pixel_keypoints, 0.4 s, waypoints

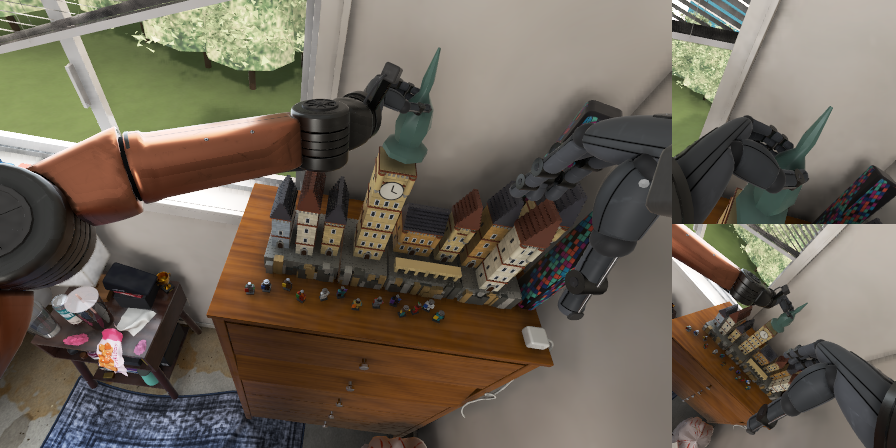R 145 9 228, -14 64 76, 9 -76 65, 81, tips 13 -10 103, 18 89 104, 3 90 105, -11 90 102. L 128 -198 528, 91 -2 40, 27 76 -59, 30, tips 13 -14 105, 17 -55 105, 3 -58 105, -10 -60 102. Camera 701, 14 -64 -76

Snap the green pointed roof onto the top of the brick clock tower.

R875254498 L508305510579329517570312501t501481496i501511497m500506498r500501499
